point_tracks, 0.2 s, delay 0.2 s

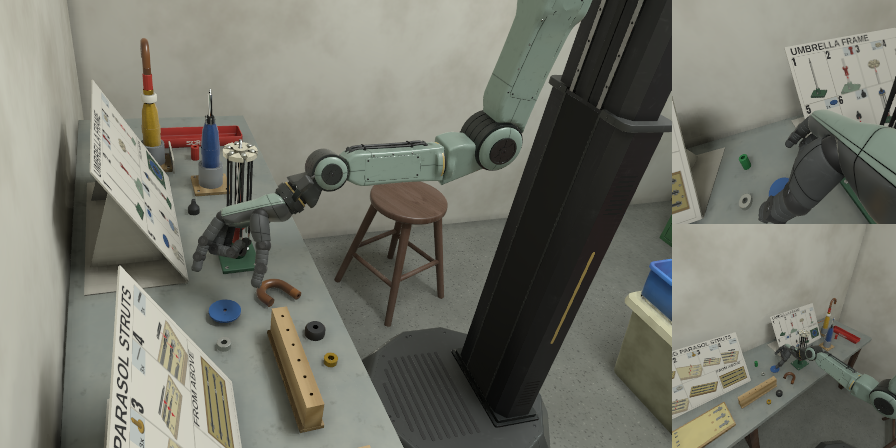R -197 84 1021, -26 95 -16, -96 -23 15, 65, tips 19 -2 149, 19 113 150, 8 53 90, -13 48 80. Base. Camera 757, 12 -82 -55
0: (245.1, 206.6, 1.041)
1: (248.4, 275.2, 1.015)
2: (204.5, 263.6, 1.028)
3: (0.019, -0.002, 0.149)
4: (0.019, 0.113, 0.150)
5: (0.008, 0.053, 0.090)
6: (-0.013, 0.048, 0.080)
base: (0.000, 0.000, 0.000)

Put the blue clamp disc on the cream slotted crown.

0: (248.8, 232.2, 1.073)
1: (248.5, 299.3, 1.042)
2: (206.9, 285.9, 1.059)
3: (0.019, -0.001, 0.149)
5: (0.008, 0.053, 0.089)
6: (-0.013, 0.048, 0.079)
